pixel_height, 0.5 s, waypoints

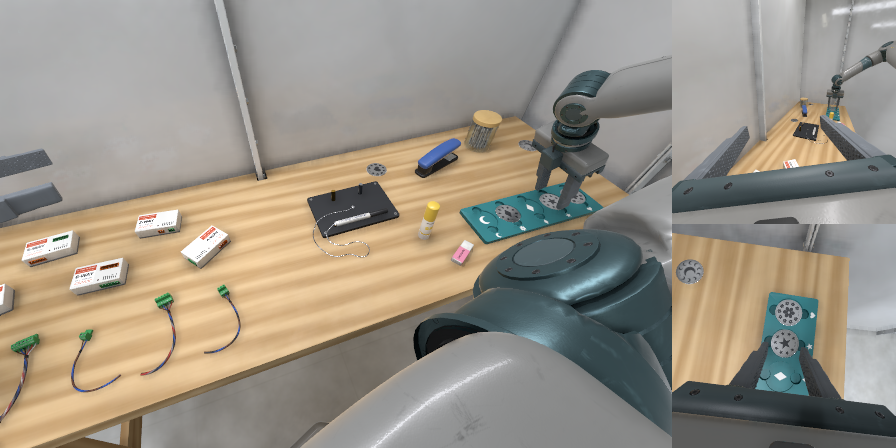R 505 488 523, 34 93 11, 31 0 -95, 56. L -401 269 325, 75 11 65, 66 -16 -74, 128. Base. Camera 527, 0 75 66, 100 0 0

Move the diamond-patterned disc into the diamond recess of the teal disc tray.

R513204035499500502500 L041174258500500500500 B500500500
